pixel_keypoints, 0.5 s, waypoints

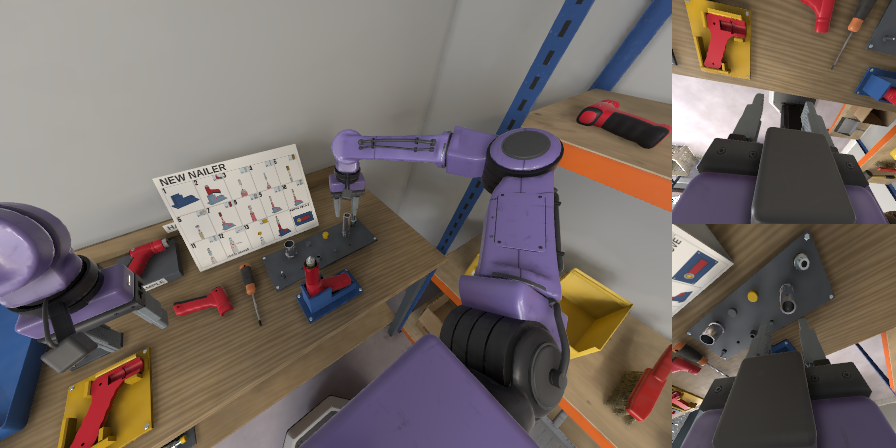R 30 -41 699, 0 70 71, 99 -11 10, 42. L -315 165 354, -2 69 73, 85 -37 37, 56. Base. Head -34 46. Camera 621, 0 -69 -72

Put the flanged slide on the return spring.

R512430541501477540520476535 L239602500 B500500500 E500500
